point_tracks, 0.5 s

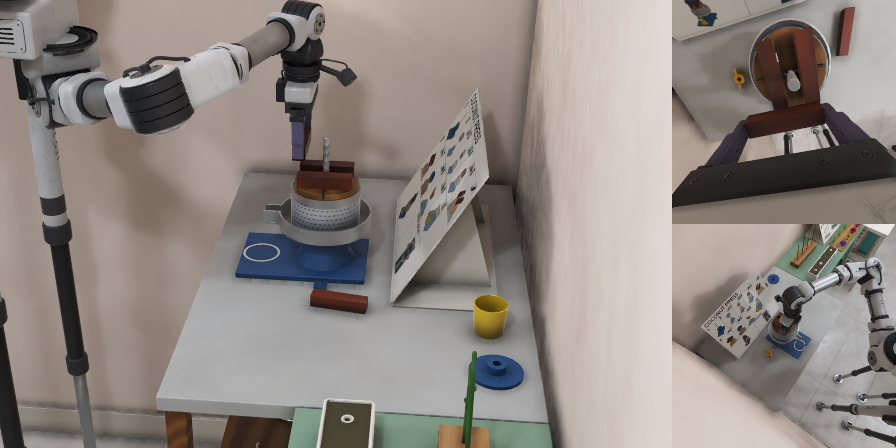R -62 -153 1827, -2 88 48, -9 47 -88, 99. Base. Camera 961, 2 -88 -47
0: (301.1, 76.6, 1.770)
1: (304.8, 126.3, 1.879)
2: (296.7, 152.4, 1.775)
base: (0.000, 0.000, 0.000)

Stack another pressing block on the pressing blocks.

0: (306.4, 78.7, 1.748)
1: (309.7, 130.2, 1.853)
2: (302.4, 154.3, 1.757)
